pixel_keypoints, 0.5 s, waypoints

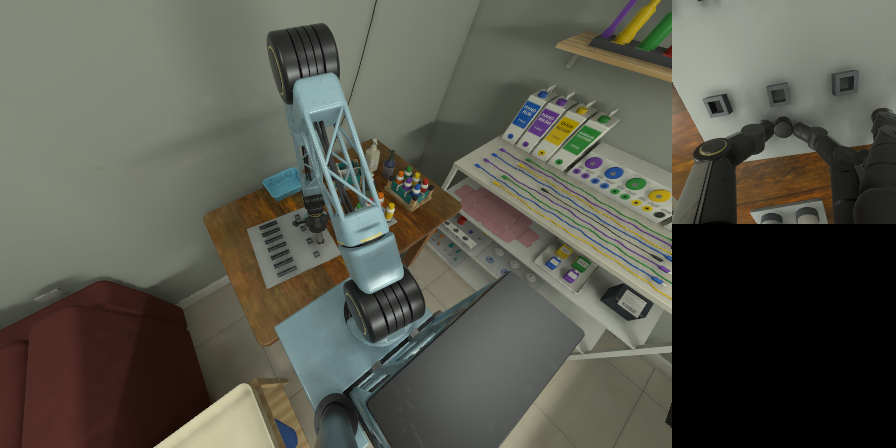R -84 55 1075, 1 57 82, -24 -80 55, 22, tips 0 -24 176, 30 114 166, 0 21 178, -30 114 166. Camera 948, 0 -57 -82

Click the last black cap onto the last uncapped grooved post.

R480488487482514492482507485t500504498i500488508m500493497r500493505
